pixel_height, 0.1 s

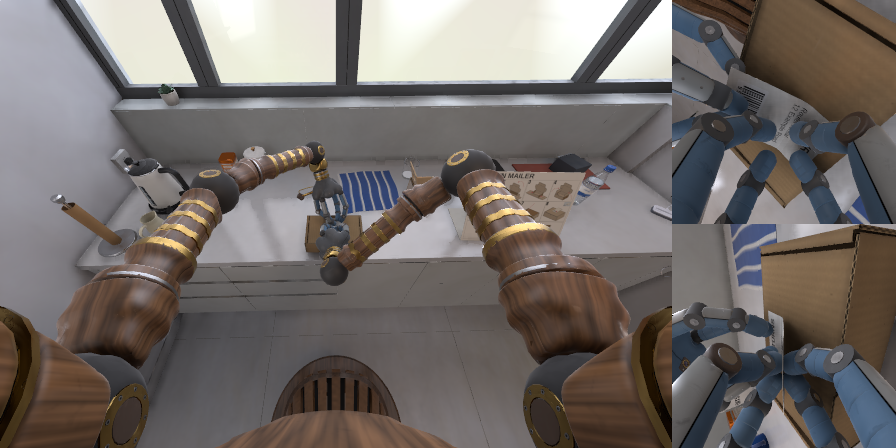R -5 728 532, 0 50 86, -71 61 -35, 4, tips 0 -13 176, 11 -1 175, 0 11 175, -13 0 175. L -3 733 600, 28 83 -49, -90 40 15, 26, tips 0 21 177, 24 0 179, 0 -25 179, -23 -1 178. Base. Head 0 52. Camera 828, 0 79 62, 100 0 0

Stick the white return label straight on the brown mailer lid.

R334231100500500500496t501502499i496499498m500496498r502501499 L335219090500500500503t500503502i500500500m500499500r499501501 B500500500
